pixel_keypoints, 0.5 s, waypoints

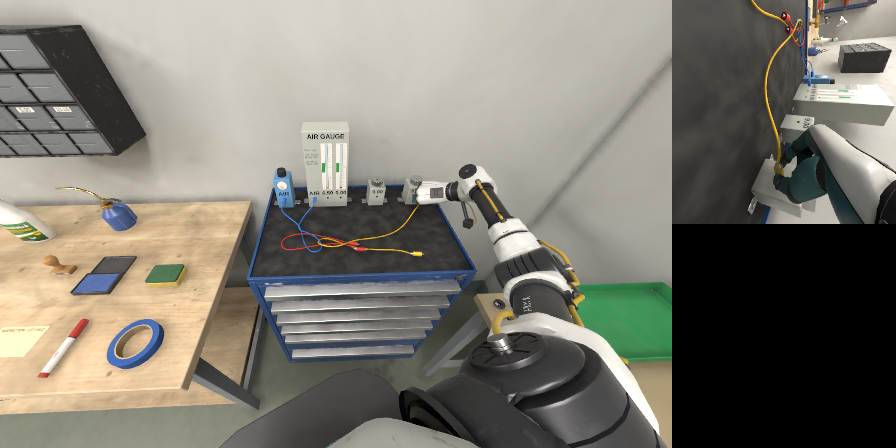R 309 -91 842, -2 -4 100, -100 2 -2, 2, tips 13 34 124, 16 58 126, 6 45 63, -11 43 56, -22 42 51. Base. Camera 574, 0 -72 -70

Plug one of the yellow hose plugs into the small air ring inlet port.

R594457509582460508579461508t501512496i502488496m500500500r500500500l501500500 B500500500
